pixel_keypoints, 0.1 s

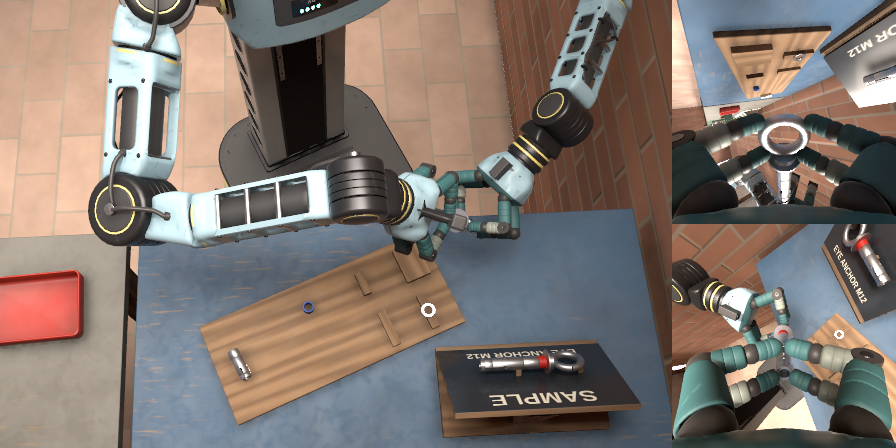R 144 -10 1043, 54 13 83, -29 96 5, 1, tips 19 -9 108, 19 8 108, -19 13 110, -19 -12 109. L 188 6 1157, -65 73 21, 58 65 -48, 33, tips 19 25 110, 19 -24 110, -19 -21 110, -19 21 109. Base. Camera 1228, 0 -33 -94

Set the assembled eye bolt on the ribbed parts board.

R556480504606490499591507508t500499501i500502501m500496499r500504499 L676416499629516503614492496t500489496i502519488m502512494r502485487 B500500500
